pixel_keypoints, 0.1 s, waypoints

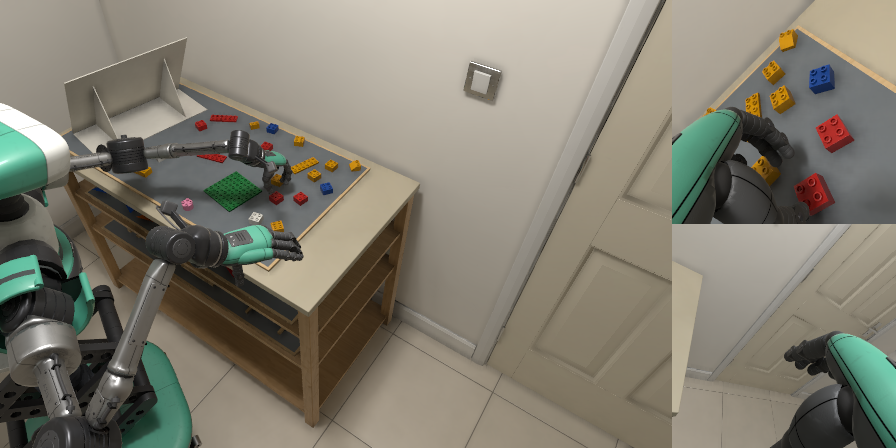R -133 75 945, 21 56 80, 83 -54 16, 96, tips 15 -12 123, 21 106 124, 4 106 125, -13 107 122, -28 104 102. L -174 -117 1483, -3 69 73, -67 53 -52, 43, tips 15 -18 124, 24 -76 125, 6 -75 125, -10 -40 66, -21 -39 60. Base. Camera 1071, 2 -69 -73

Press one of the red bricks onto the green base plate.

R406504500 L438397505434451507447437504t500500500i500499500m500500500r501500500l500500500
